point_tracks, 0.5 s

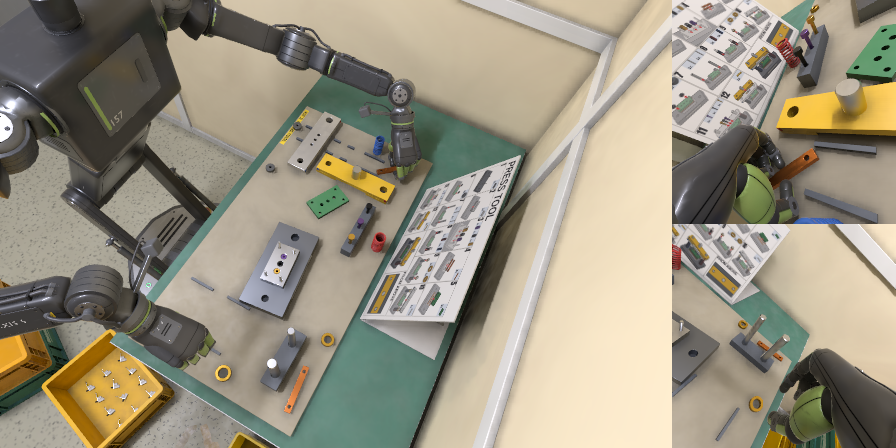R -259 216 767, -7 47 88, 92 36 -12, 14, tips 15 26 125, 15 67 125, 6 43 74, -10 41 66, -21 39 60. L 166 -150 1186, -6 47 88, -24 -86 44, 6, tips 17 -31 106, 18 -60 108, 6 -44 74, -10 -40 66, -21 -39 60. Base. Camera 972, 7 -46 -88
0: (177.1, 324.0, 0.661)
1: (186.3, 336.6, 0.769)
2: (202.8, 344.0, 0.765)
3: (0.015, 0.026, 0.125)
4: (0.015, 0.067, 0.125)
5: (0.006, 0.043, 0.074)
6: (-0.010, 0.041, 0.066)
7: (-0.021, 0.039, 0.060)
10: (401.9, 143.7, 1.081)
11: (391.9, 166.7, 1.192)
12: (394.6, 174.1, 1.181)
13: (0.017, -0.031, 0.106)
14: (0.018, -0.060, 0.108)
15: (0.006, -0.044, 0.074)
16: (-0.010, -0.040, 0.066)
17: (-0.021, -0.039, 0.060)
base: (0.000, 0.000, 0.000)

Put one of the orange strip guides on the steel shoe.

0: (177.4, 323.8, 0.661)
1: (186.5, 336.5, 0.769)
2: (202.9, 343.9, 0.765)
3: (0.015, 0.025, 0.125)
10: (402.7, 140.7, 1.071)
11: (392.7, 164.6, 1.182)
12: (395.1, 170.9, 1.172)
13: (0.018, -0.033, 0.104)
14: (0.019, -0.055, 0.105)
15: (0.006, -0.044, 0.071)
16: (-0.010, -0.040, 0.063)
17: (-0.020, -0.039, 0.057)
